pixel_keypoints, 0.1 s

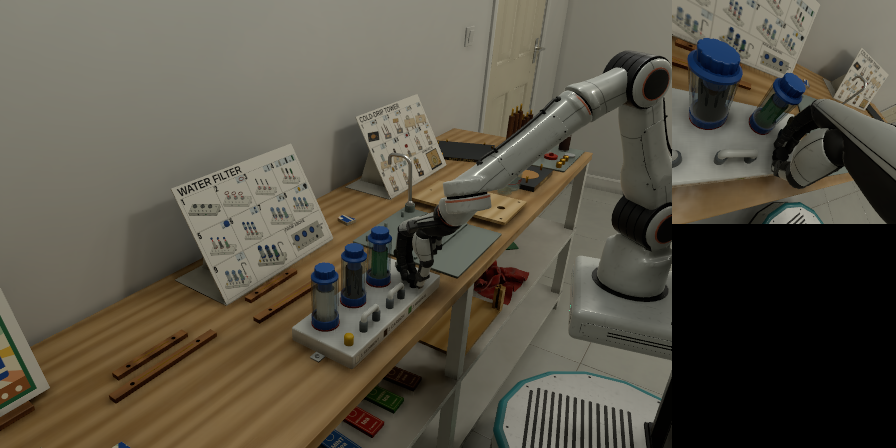R 185 123 1271, 0 90 44, -39 -40 83, 21, tips 21 45 176, 34 87 178, 9 88 177, -14 61 79, -31 59 72. Base. Camera 1517, 0 -90 -44

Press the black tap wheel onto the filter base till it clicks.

R580508500579578507574572494t501508498i499496499m500497499r500500500l501500500 B500500500
